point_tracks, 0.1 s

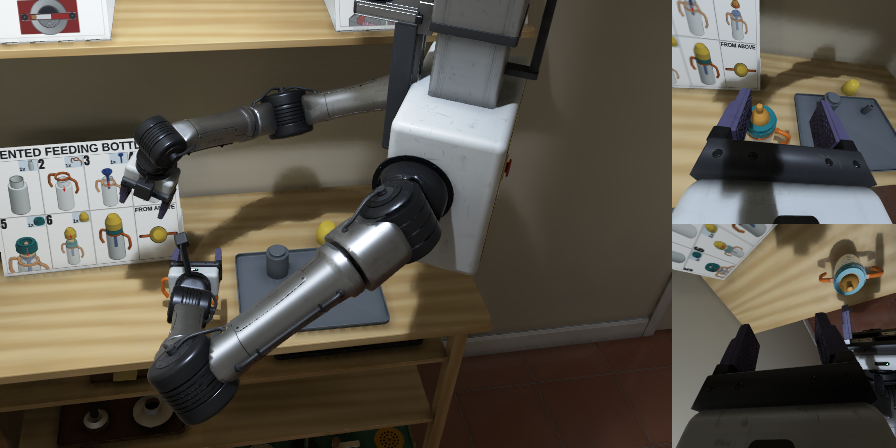R -384 -46 1448, -36 61 71, 91 39 12, 70. L -286 73 1494, -8 -47 88, 100 1 9, 73. Base. Camera 1253, 5 -75 -66
0: (154.7, 160.2, 1.363)
1: (122.9, 191.2, 1.443)
2: (165.0, 208.9, 1.453)
10: (191.4, 290.2, 1.388)
11: (219.7, 258.2, 1.498)
12: (174.2, 257.8, 1.489)
base: (0.000, 0.000, 0.000)

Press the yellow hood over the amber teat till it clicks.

0: (145.0, 141.4, 1.334)
1: (106.7, 167.1, 1.410)
2: (148.5, 189.2, 1.429)
10: (214.1, 267.3, 1.412)
11: (241.9, 243.2, 1.527)
12: (197.6, 241.5, 1.520)
